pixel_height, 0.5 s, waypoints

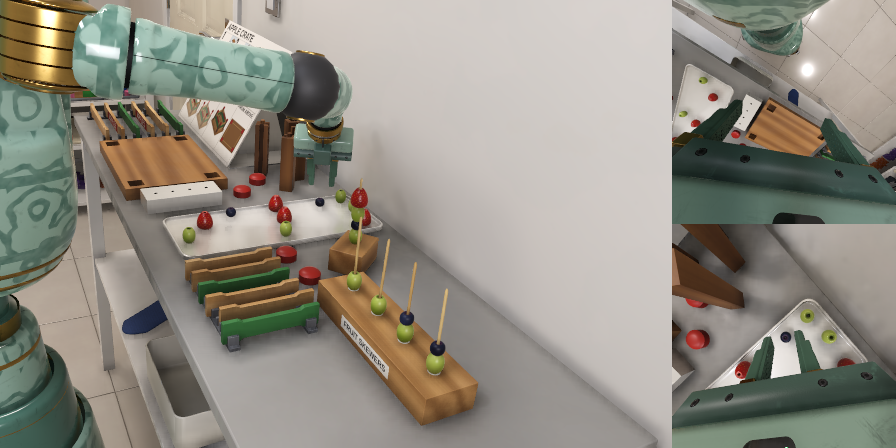R 11 481 1209, 2 93 38, 100 -1 -4, 30. L -457 266 1143, 0 100 0, -74 0 67, 110. Base. Camera 548, 4 43 90, 100 -8 0

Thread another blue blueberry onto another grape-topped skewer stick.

R319198022 L064058282 B500500500
